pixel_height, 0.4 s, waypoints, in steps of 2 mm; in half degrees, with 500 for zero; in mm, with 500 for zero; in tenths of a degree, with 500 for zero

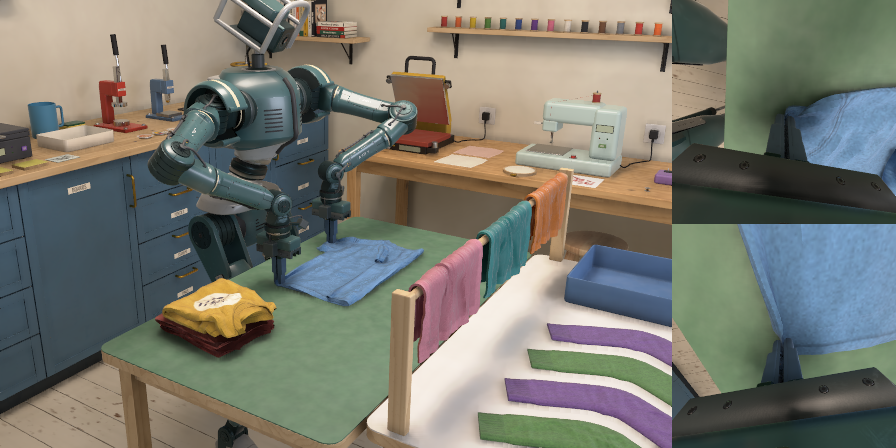R -146 740 1671, 0 100 0, 84 0 -54, 2. L -11 739 1965, 1 100 -2, 85 -2 -53, 2. Base. Camera 1534, 0 33 94, 100 0 0

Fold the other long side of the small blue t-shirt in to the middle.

R279272405504500506498 L332230411505501505498 B500500500
